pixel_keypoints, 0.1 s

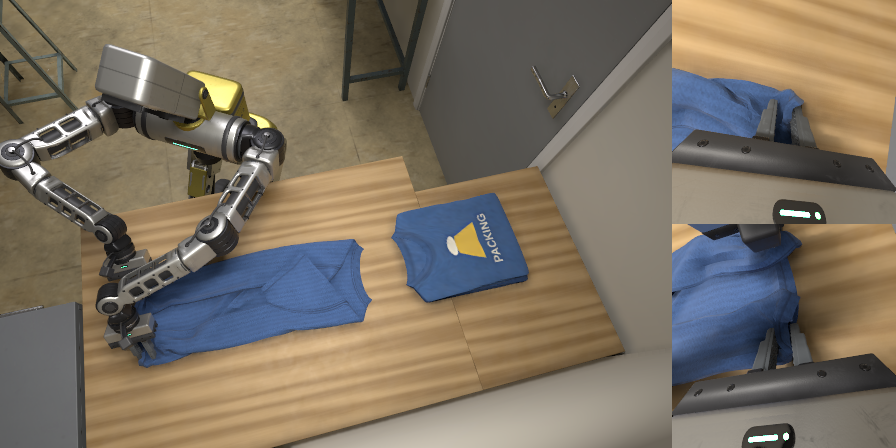R -542 193 1206, 18 86 47, -97 25 -7, 19. L -502 348 1144, 16 81 56, -97 24 -7, 20. Base. Camera 1223, 3 -38 -93

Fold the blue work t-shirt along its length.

R292550504315600505304604505 L295649503308697504320692504 B500500500
